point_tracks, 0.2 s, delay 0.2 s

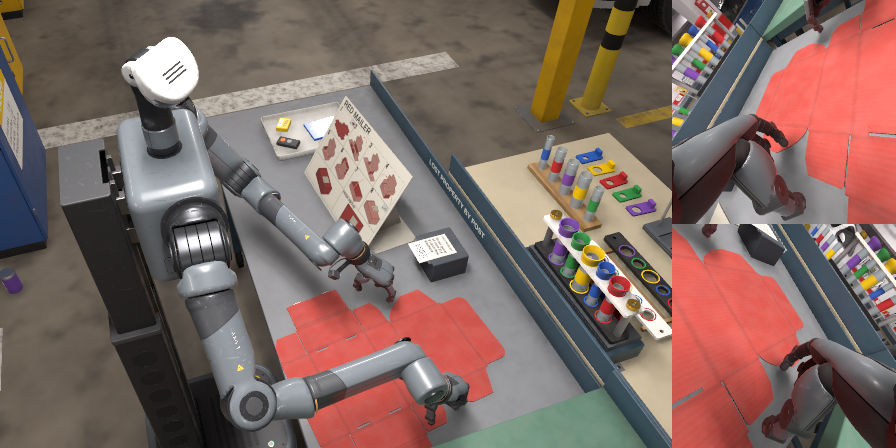R 245 420 1412, 4 81 59, 70 -44 57, 47, tips 17 4 123, 27 89 124, 6 44 75, -13 41 67. L 104 180 1648, -4 58 82, -96 -24 12, 46, tips 17 -4 122, 27 -88 124, 6 -44 75, -13 -40 67. Base. Camera 1353, 0 -70 -71
0: (445.9, 371.6, 1.342)
1: (433.4, 415.7, 1.394)
2: (450.8, 397.9, 1.431)
3: (0.017, 0.004, 0.123)
4: (0.027, 0.089, 0.124)
5: (0.006, 0.044, 0.075)
6: (-0.013, 0.041, 0.067)
10: (378.3, 267.1, 1.550)
11: (362.0, 287.2, 1.652)
12: (385.8, 293.4, 1.644)
13: (0.017, -0.004, 0.122)
14: (0.027, -0.088, 0.124)
15: (0.006, -0.044, 0.075)
16: (-0.013, -0.040, 0.067)
base: (0.000, 0.000, 0.000)

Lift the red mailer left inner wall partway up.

0: (442.6, 376.9, 1.360)
1: (431.0, 420.5, 1.411)
2: (448.1, 402.7, 1.449)
4: (0.027, 0.089, 0.123)
6: (-0.013, 0.041, 0.066)
10: (376.7, 274.5, 1.564)
11: (360.4, 294.2, 1.665)
12: (384.2, 300.2, 1.658)
15: (0.006, -0.044, 0.074)
